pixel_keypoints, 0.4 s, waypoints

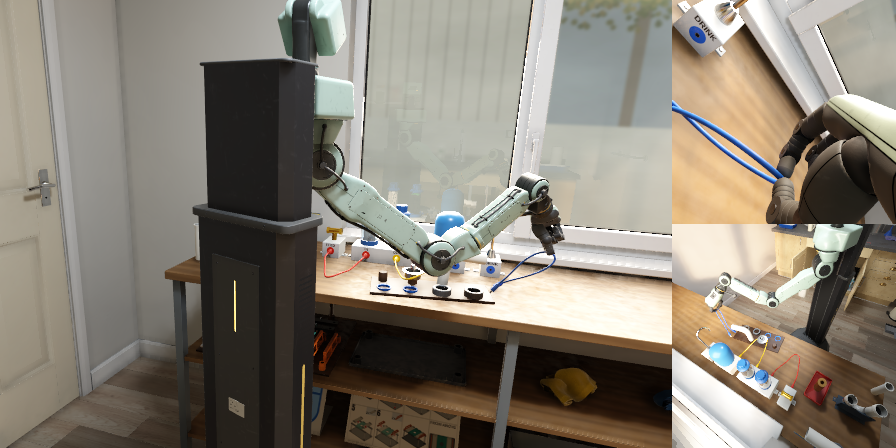R 663 94 1355, 36 93 4, 42 -20 88, 0, tips 23 46 129, 28 63 131, 8 55 75, -14 52 67. Base. Camera 542, 4 -97 -23

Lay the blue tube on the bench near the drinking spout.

R715530472723589474724587473t502519489i501484489m500500500r500500500 B500500500
